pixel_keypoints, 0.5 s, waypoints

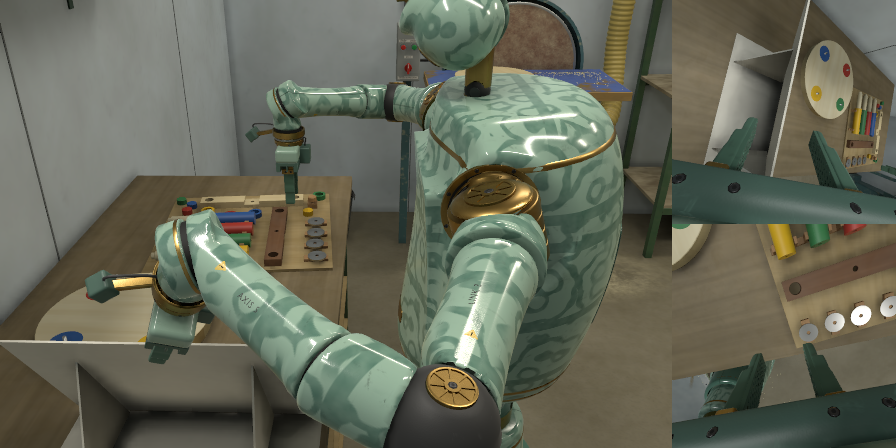R -99 -69 1391, 2 89 45, 6 -45 89, 44. L -217 133 780, -38 50 78, 3 -84 55, 60. Base. Camera 769, -2 -89 -45

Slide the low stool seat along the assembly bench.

R448382498448465504451453492 L346593493336625488327695496 B500500500
